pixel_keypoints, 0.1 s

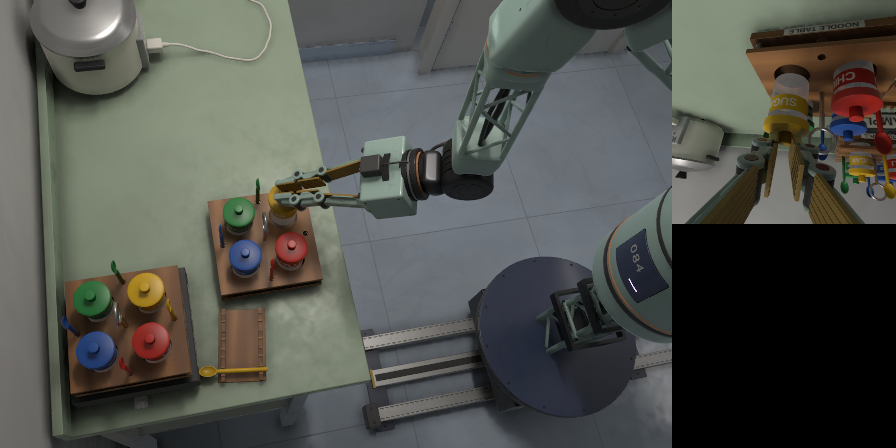R -88 -60 1223, -91 10 41, -8 92 -39, 15. Camera 1267, 12 -38 -92

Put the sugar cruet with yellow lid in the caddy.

R510441504453443503452462505
